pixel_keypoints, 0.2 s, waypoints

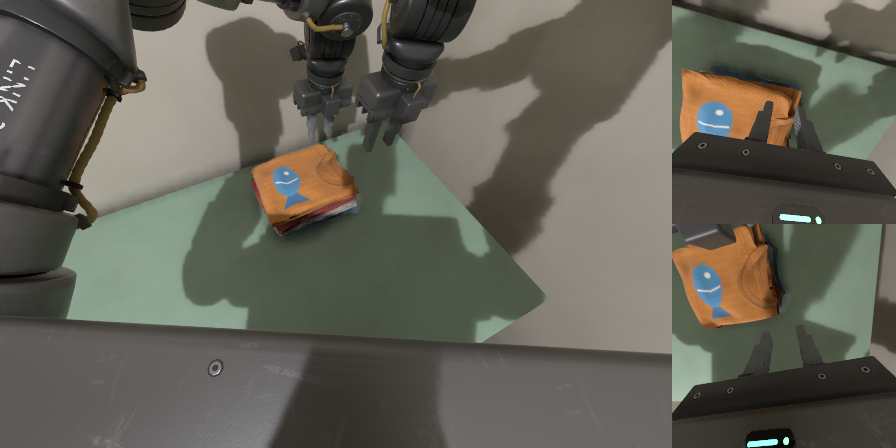R 78 -151 461, -13 45 88, 88 -35 31, 34. L -38 -217 593, -13 45 88, 88 -35 31, 30. Base. Camera 529, 0 -51 -86

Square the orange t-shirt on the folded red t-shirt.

R574281510 L487301529493366524474373526 B500500500
